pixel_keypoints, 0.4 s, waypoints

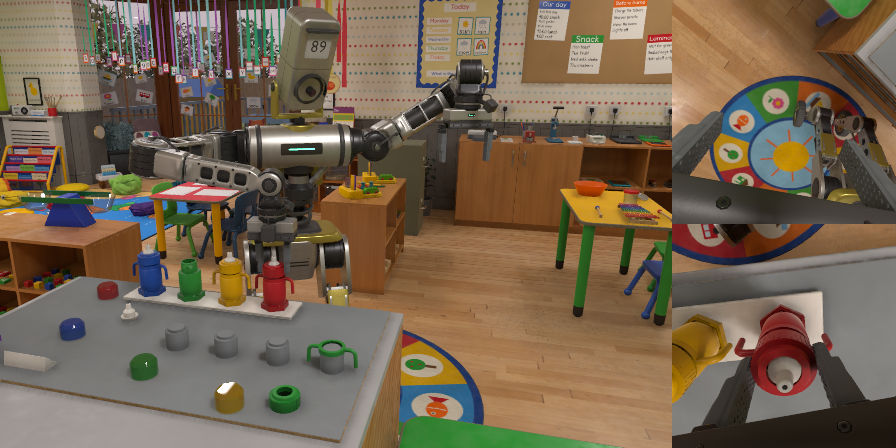R -150 105 1285, 0 96 27, 99 4 -14, 54. L 329 -172 1360, 0 96 27, -98 6 -20, 110. Base. Camera 571, 0 -96 -27

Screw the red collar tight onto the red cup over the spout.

R436492500432557518443569483 L630327500 B500500500
